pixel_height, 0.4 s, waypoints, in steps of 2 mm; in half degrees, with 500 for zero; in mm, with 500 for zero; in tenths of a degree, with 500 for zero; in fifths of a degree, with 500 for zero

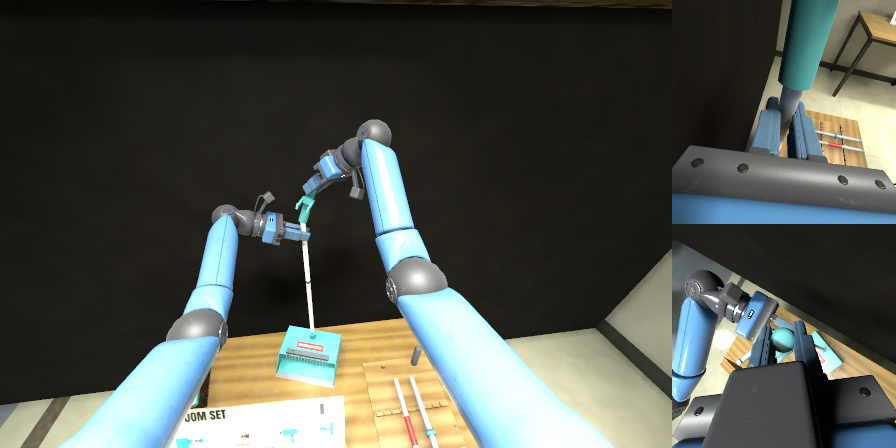R -64 320 640, -65 69 31, 61 25 75, 23. L -95 472 635, 91 37 18, 19 0 -98, 14. Base. Head 0 34. Camera 1075, 0 57 82, 100 0 0

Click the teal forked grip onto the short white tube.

R307187378502499491477 L304233301500500500486 B500500500 E501500
